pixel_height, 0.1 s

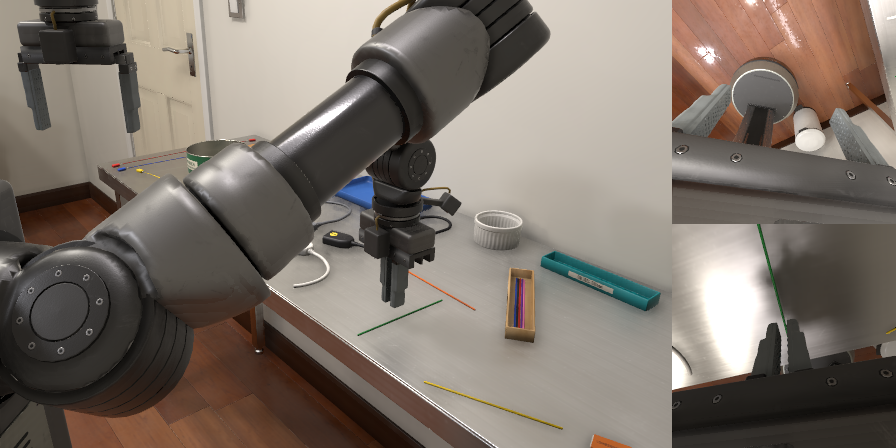R 83 437 750, 0 100 0, 57 0 -82, 9. L -317 176 739, 0 100 0, 99 0 -11, 110. Camera 484, 0 40 92, 100 0 0

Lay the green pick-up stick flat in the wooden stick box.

R392296043500500500501 L086120308
